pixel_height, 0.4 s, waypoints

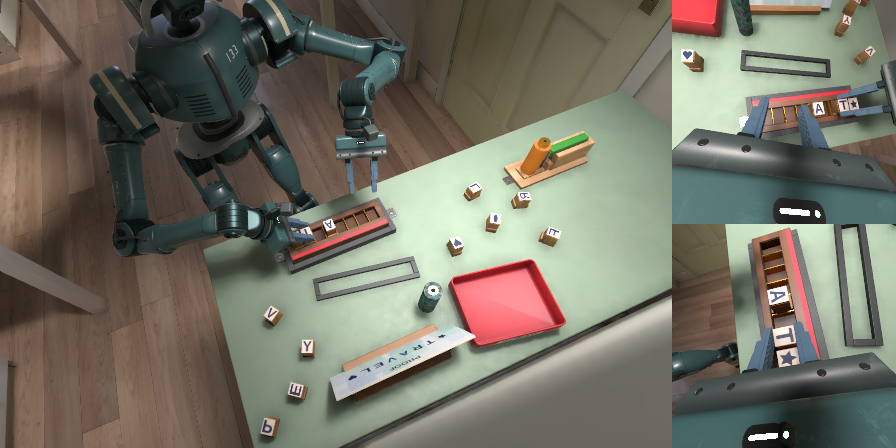R -127 811 440, 62 74 24, 37 -1 -93, 28. L 15 722 505, 3 76 -64, -100 0 -5, 41. Base. Camera 884, -6 87 49, 100 7 0

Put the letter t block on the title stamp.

R305232070500500500494 L362186162
